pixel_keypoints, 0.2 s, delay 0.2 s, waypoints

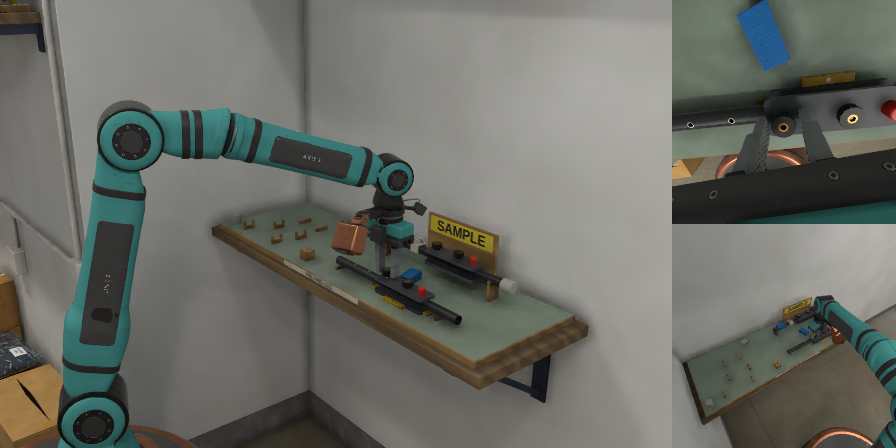R 118 104 1611, 0 94 33, 69 24 -69, 33. Camera 710, 0 -94 -33

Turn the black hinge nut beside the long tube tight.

R552491500539567486561564515
